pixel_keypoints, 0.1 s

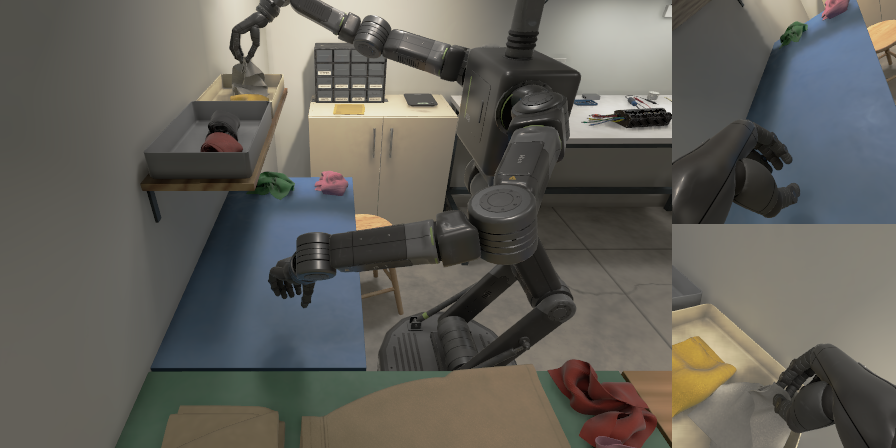R -280 -510 1290, -9 90 43, -96 2 -26, 1, tips 17 43 121, 21 59 125, 4 59 124, -13 55 122, -27 57 110. L -78 157 903, -2 81 58, 51 51 -69, 25, tips 15 -27 124, 21 -66 126, 4 -67 125, -13 -67 122, -27 -69 109. Base. Camera 1538, 0 -84 -55

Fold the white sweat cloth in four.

R410192506412256504408256506t500505498i500494498m500498499r500500500l500500500 L462543500469617498458595503t500499500i500500500m500501500r500500500l500501500
